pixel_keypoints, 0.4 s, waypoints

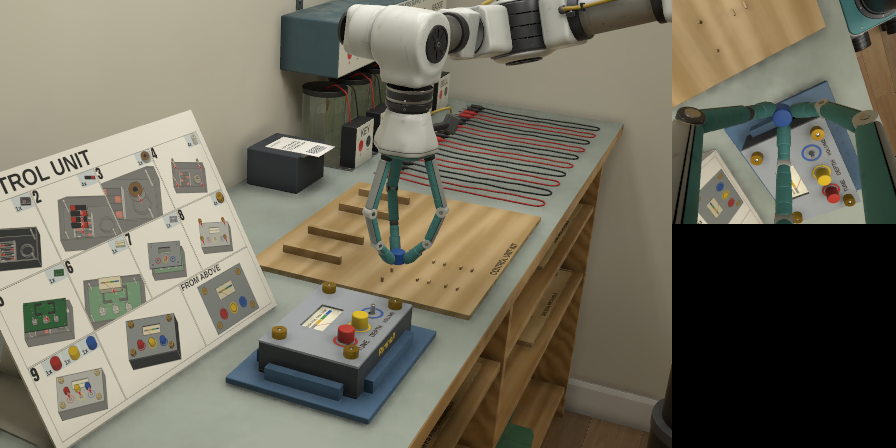R 85 40 1274, -4 93 38, 16 38 -91, 15, tips 0 -16 199, 11 7 199, -12 6 199. Base. Camera 616, 5 -93 -37

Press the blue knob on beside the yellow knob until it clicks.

R538452435531579432534588442t500510497i487493495m514492495 B500500500
